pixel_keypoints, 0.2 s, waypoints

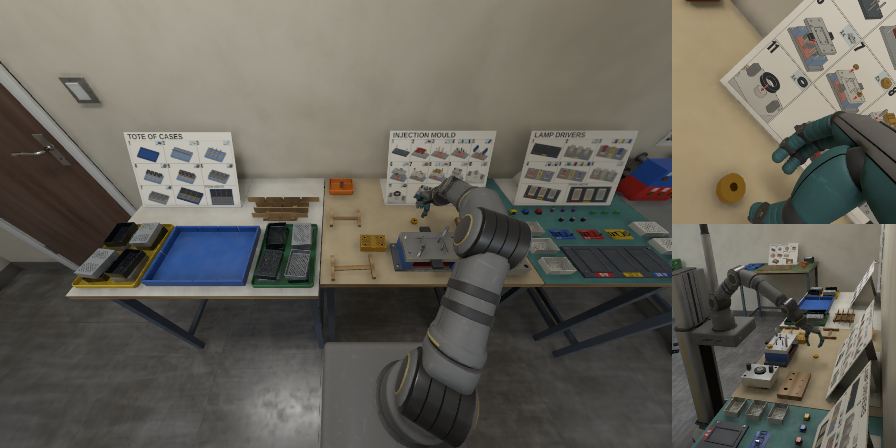R 325 -51 853, 1 67 74, 0 -74 67, 37, tips 13 15 104, 20 65 105, 5 64 105. Base. Head 0 48. Camera 675, 0 -67 -74

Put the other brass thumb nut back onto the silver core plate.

R591451529584495527580479526t500500500i500500500 E501501
